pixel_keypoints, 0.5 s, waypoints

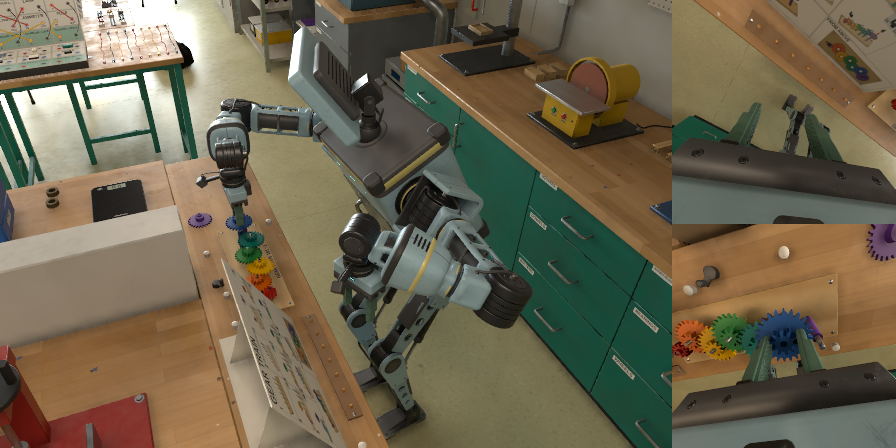R -281 -19 1652, 1 79 61, -37 -57 74, 33. L 51 187 1281, 2 79 62, -70 -43 57, 60. Base. Camera 1131, -1 -79 -62

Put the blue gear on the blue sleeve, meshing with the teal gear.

R397442505404500507401487502 L522564500509609500535637500
